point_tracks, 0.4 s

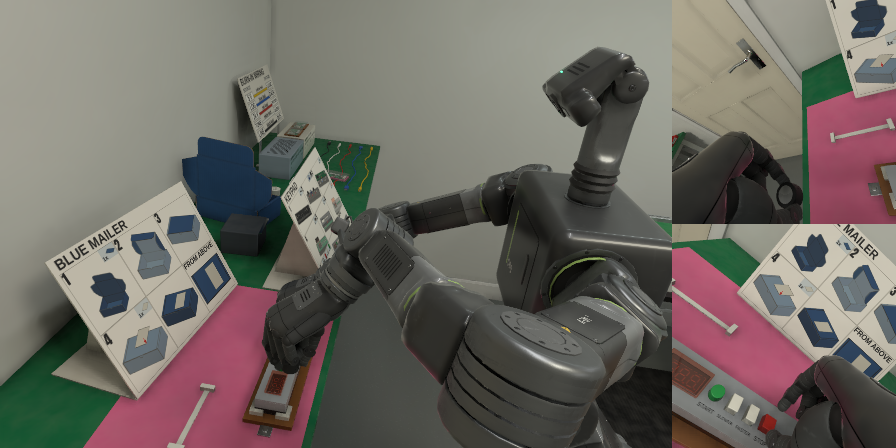R -91 222 1004, -14 89 44, -98 -19 8, 11, tips 15 28 124, 15 65 126, 6 43 74, -10 40 65, -21 40 59. L -65 198 706, -8 89 44, 95 -6 30, 10, tips 16 -30 124, 15 -65 125, 7 -45 63, -10 -43 56, -22 -42 51. Base. Camera 726, 8 -89 -44
0: (296.9, 282.1, 0.952)
1: (298.2, 332.1, 1.003)
2: (283.7, 328.9, 1.006)
3: (0.015, 0.028, 0.124)
4: (0.015, 0.065, 0.126)
5: (0.006, 0.043, 0.074)
6: (-0.010, 0.040, 0.065)
7: (-0.021, 0.040, 0.059)
10: (294.4, 290.2, 0.654)
11: (300.5, 357.5, 0.711)
12: (280.4, 360.4, 0.702)
13: (0.016, -0.030, 0.124)
14: (0.015, -0.065, 0.125)
15: (0.007, -0.045, 0.063)
16: (-0.010, -0.043, 0.056)
17: (-0.022, -0.042, 0.051)
base: (0.000, 0.000, 0.000)

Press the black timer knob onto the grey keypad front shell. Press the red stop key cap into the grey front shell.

0: (296.4, 283.2, 0.952)
1: (295.9, 332.8, 1.004)
2: (284.9, 330.4, 1.006)
3: (0.015, 0.032, 0.125)
4: (0.015, 0.058, 0.126)
5: (0.006, 0.044, 0.073)
7: (-0.021, 0.039, 0.060)
10: (294.5, 290.1, 0.654)
11: (297.3, 357.9, 0.709)
12: (283.9, 359.8, 0.703)
13: (0.017, -0.047, 0.119)
14: (0.018, -0.048, 0.120)
15: (0.007, -0.045, 0.062)
16: (-0.010, -0.042, 0.056)
17: (-0.021, -0.041, 0.052)
